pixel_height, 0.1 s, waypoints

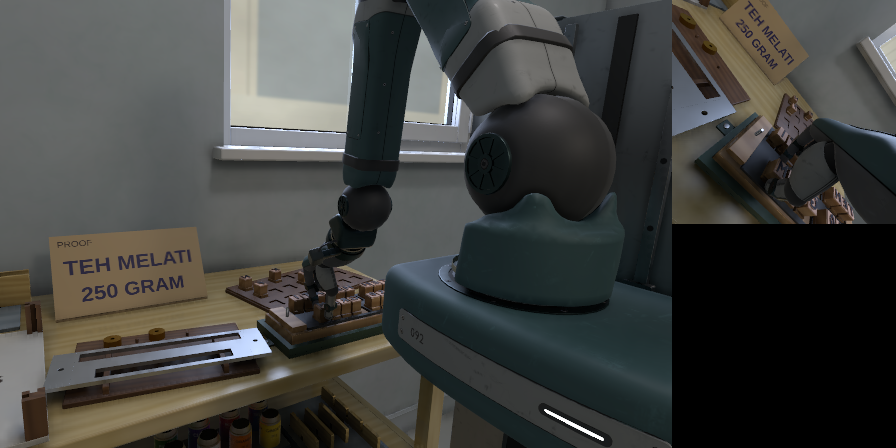R -9 304 741, 9 99 9, -56 -2 83, 13, tips 15 27 124, 16 65 125, 6 45 63. Base. Camera 365, 1 20 98, 100 -5 0

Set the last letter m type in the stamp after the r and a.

R321306061500500500506t500498500i500505500m500500505 B500500500
